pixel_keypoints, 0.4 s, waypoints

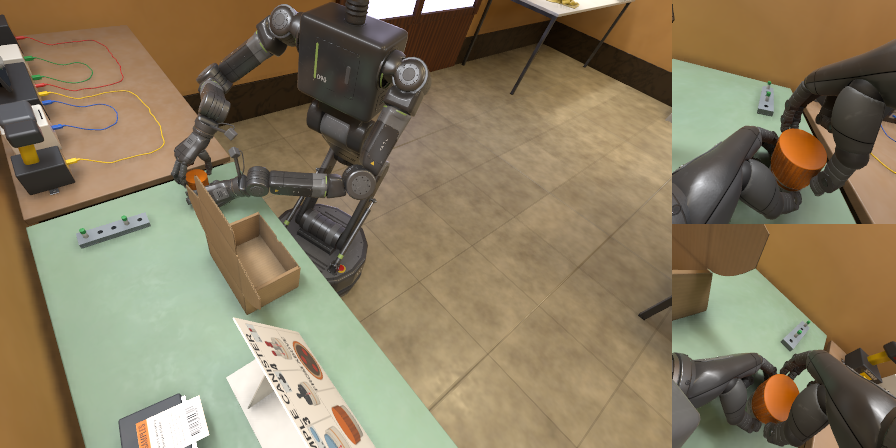R -432 -145 1065, -13 66 74, -68 48 -55, 69, tips 15 4 124, 24 88 125, 6 88 126, -10 41 60, -22 40 54. L -436 -107 1105, -66 -10 74, 68 -49 54, 51, tips 15 -14 124, 24 -80 125, 6 -80 125, -10 -43 56, -22 -41 51. Base. Camera 1648, 14 -64 -76

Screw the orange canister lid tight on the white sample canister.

R353379495369416497351438495t500500500i500500500m500499500r500498504l501500505 L379451500372443496356454504t502474495i499514498m500514497r500500500l500500500 B500500500
